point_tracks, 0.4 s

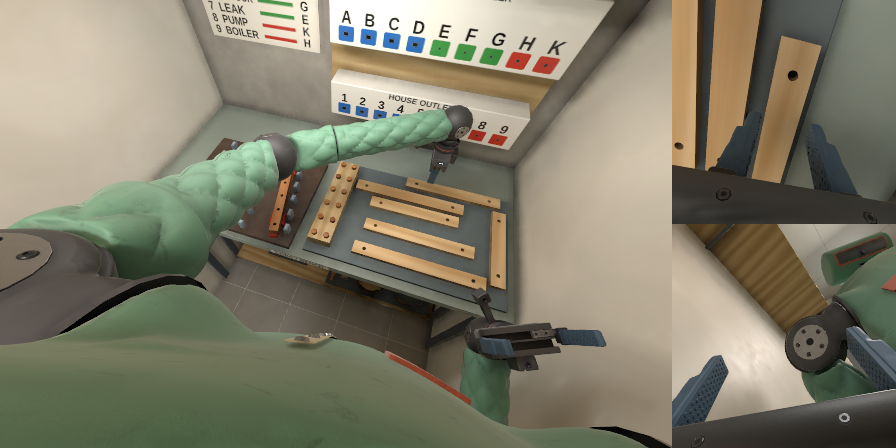R 300 168 379, -11 -37 -92, -99 13 6, 110. L 327 -168 913, 0 53 85, 32 -81 50, 42. Base. Camera 1631, 0 -52 -85
0: (506.6, 339.1, 0.490)
1: (596.0, 336.8, 0.375)
2: (500.4, 346.8, 0.383)
10: (443.2, 146.3, 0.811)
11: (432.4, 167.0, 0.928)
12: (429.9, 180.1, 0.897)
base: (0.000, 0.000, 0.000)

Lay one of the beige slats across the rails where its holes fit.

0: (505.7, 339.0, 0.489)
1: (594.8, 336.7, 0.374)
2: (499.0, 346.7, 0.383)
10: (441.6, 148.4, 0.819)
11: (431.2, 168.6, 0.936)
12: (428.6, 181.7, 0.905)
base: (0.000, 0.000, -0.001)
